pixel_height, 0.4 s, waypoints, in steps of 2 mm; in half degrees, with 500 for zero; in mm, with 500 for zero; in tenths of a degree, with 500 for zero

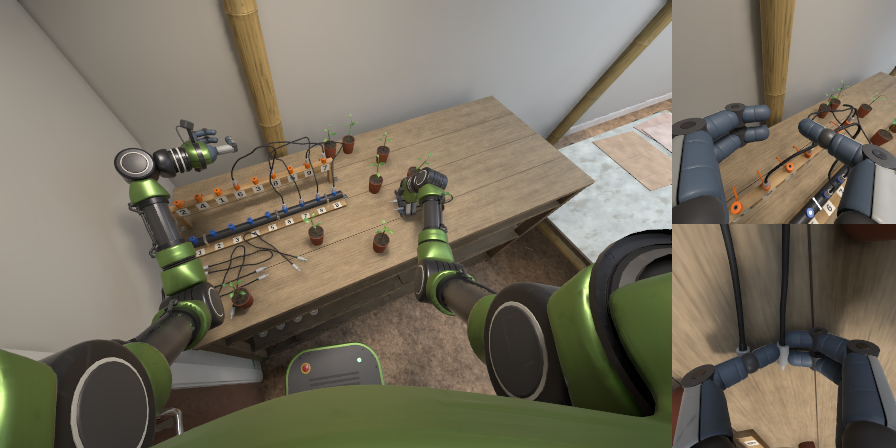R 260 849 567, -7 99 -10, 30 -7 -95, 5, tips 0 -13 126, 12 9 129, -12 10 130. L -324 505 590, 24 31 92, 97 0 -25, 28, tips 0 23 129, 12 -22 131, -12 -22 130. Base. Camera 1708, 0 86 51, 100 0 0

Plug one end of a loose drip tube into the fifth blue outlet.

R401208436499499500495t500507498i500493497m500493496 L222136601500500500501t500501500i500500500m500500500 B500500500
